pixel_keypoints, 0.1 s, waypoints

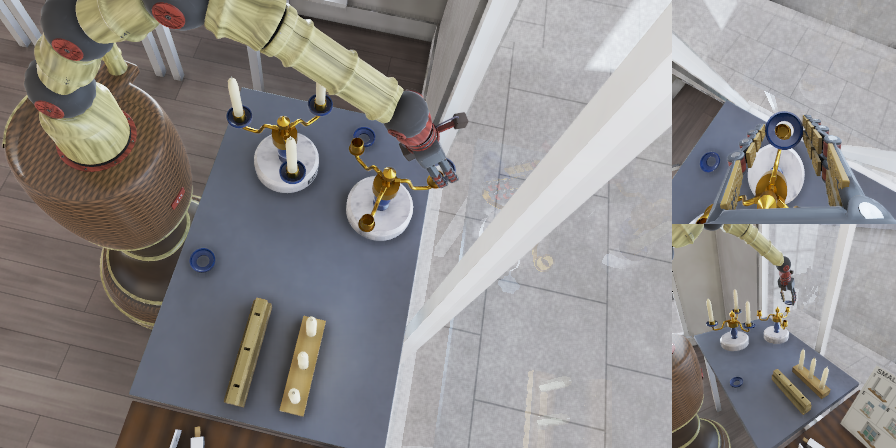R 236 -131 1164, 41 23 88, 30 88 -37, 61. Camera 1247, 5 -39 -92

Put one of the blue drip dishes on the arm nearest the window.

R589385507597394505608433508
